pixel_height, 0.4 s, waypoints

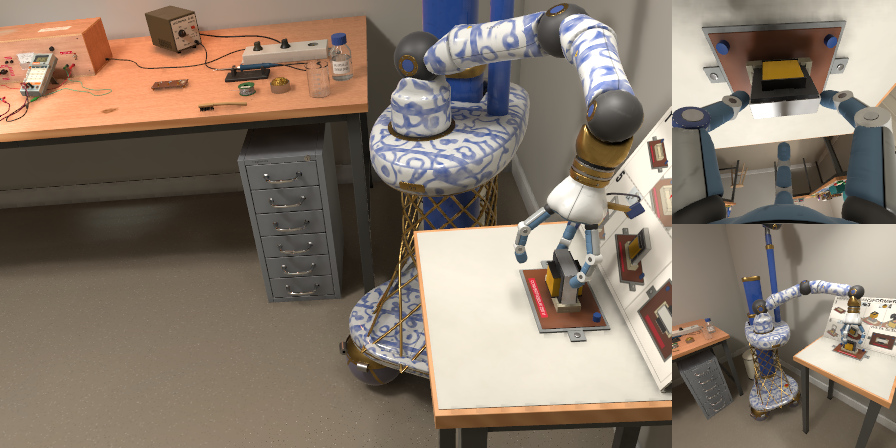R 287 659 810, -29 95 -9, -52 -24 -82, 86, tips 0 -51 147, 45 26 147, -43 25 146. Base. Camera 740, -6 56 83, 99 10 0

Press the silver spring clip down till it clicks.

R554250102511499499487t500509500i493496500m507495500 B500500500
